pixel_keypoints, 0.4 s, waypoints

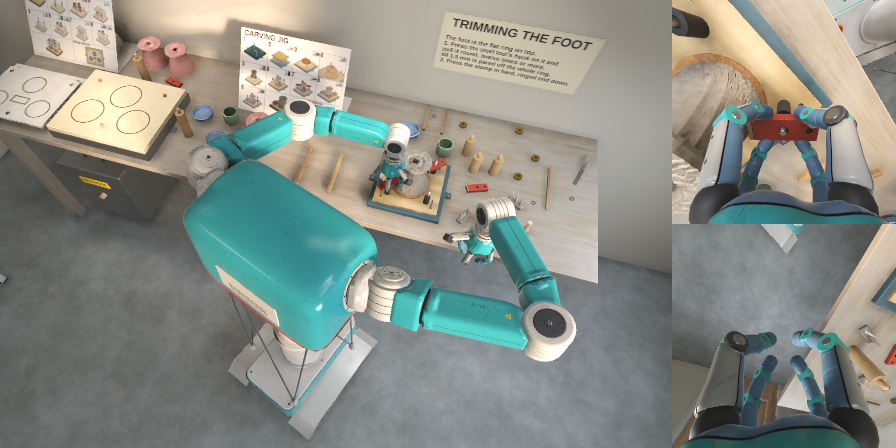R 371 86 1195, 0 52 86, 66 -65 39, 27, tips 0 -20 123, 21 0 123, 0 20 123, -20 0 123. L 177 -137 1445, 0 51 86, -28 83 -49, 36, tips 0 24 122, 25 0 122, 0 -26 122, -27 0 122. Base. Camera 1256, 0 -52 -86

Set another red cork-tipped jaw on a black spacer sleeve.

R646513500628556499639535501t500500500i499500500m500500500r500500500 L556409511550449513553434508t500487495i481498492m502519491r517497494 B500500500
